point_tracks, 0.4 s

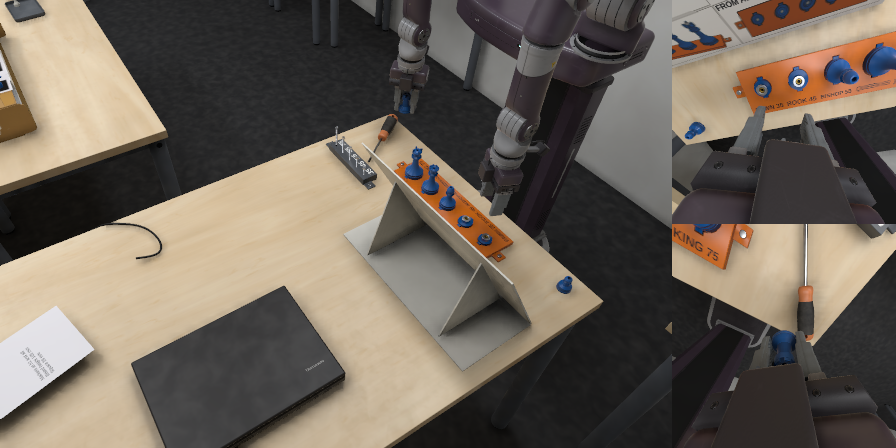R 193 -328 1430, 0 66 75, -95 -23 20, 33. L 357 -53 1179, 0 66 75, -14 -74 65, 52. Base. Camera 942, 0 -67 -75
0: (409.1, 66.5, 1.340)
1: (413.7, 106.6, 1.425)
2: (395.1, 103.1, 1.436)
10: (503.9, 160.5, 1.089)
11: (485.5, 188.8, 1.203)
12: (496.2, 211.3, 1.156)
base: (0.000, 0.000, 0.000)

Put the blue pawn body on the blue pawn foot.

0: (427.6, 85.0, 1.266)
1: (429.2, 126.5, 1.350)
2: (413.2, 122.6, 1.360)
10: (542.6, 191.4, 1.045)
11: (519.8, 217.9, 1.159)
12: (532.6, 242.4, 1.112)
